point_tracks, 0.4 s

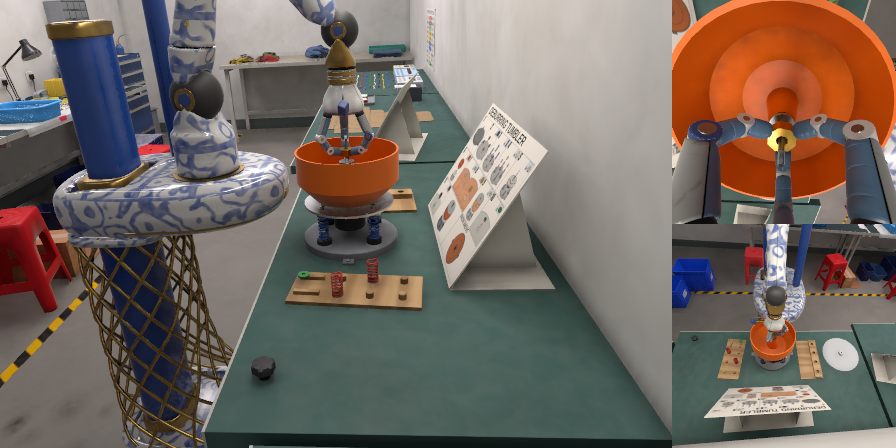R 20 -152 1083, 5 91 40, -86 -16 48, 25, tips 0 -22 132, 17 9 132, -18 9 132. Base. Camera 506, -6 -91 -40
0: (341.8, 96.6, 1.035)
1: (353.6, 153.9, 1.073)
2: (335.3, 151.9, 1.094)
3: (0.000, -0.022, 0.132)
4: (0.017, 0.009, 0.132)
5: (-0.018, 0.009, 0.132)
base: (0.000, 0.000, 0.000)

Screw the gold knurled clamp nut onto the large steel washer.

0: (342.1, 101.6, 1.040)
1: (350.9, 158.1, 1.080)
2: (338.5, 156.8, 1.095)
3: (0.000, -0.016, 0.129)
4: (0.011, 0.003, 0.128)
5: (-0.011, 0.004, 0.128)
